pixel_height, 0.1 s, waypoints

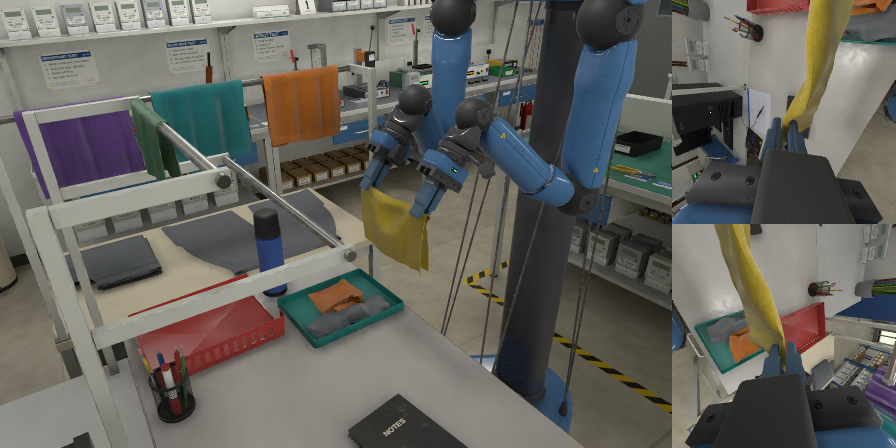R 55 435 1065, -52 80 -30, -69 -60 -41, 10. L 150 435 904, -51 80 -31, 69 60 41, 10. Base. Camera 834, -2 45 89, 100 5 0

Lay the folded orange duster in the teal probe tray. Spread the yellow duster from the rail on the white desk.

R385196369499500501496 L438224369500500502495 B500500499
